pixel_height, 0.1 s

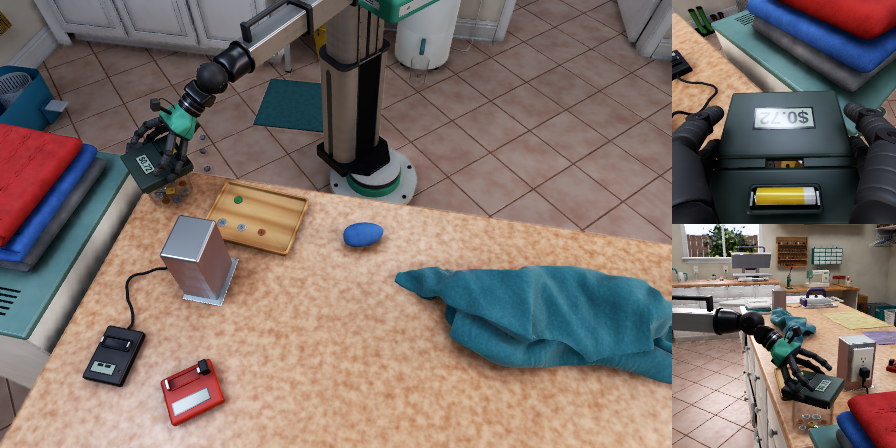R -464 804 761, -66 56 -50, -60 0 80, 116, tips 18 -66 147, 18 66 146, -18 73 144, -18 -73 144. Camera 949, -1 82 57, 100 1 0

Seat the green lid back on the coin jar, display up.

R151156145500500500502t500497500i500503500m500474503r500526504
